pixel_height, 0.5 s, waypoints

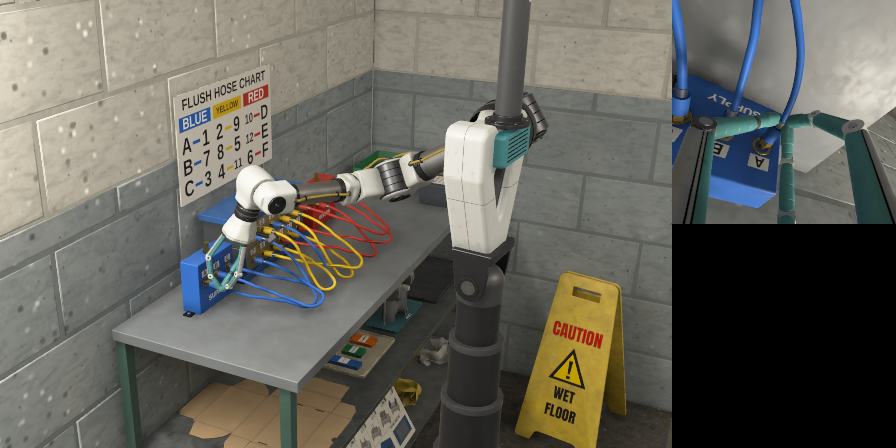R -285 942 1877, -34 94 2, -42 -14 -90, 3, tips 0 -12 198, 5 5 197, -1 5 195. Base. Camera 1027, 0 38 93, 100 -1 0

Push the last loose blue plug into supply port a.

R218283089499499499554t500537482i460475473m535475475 B500500500
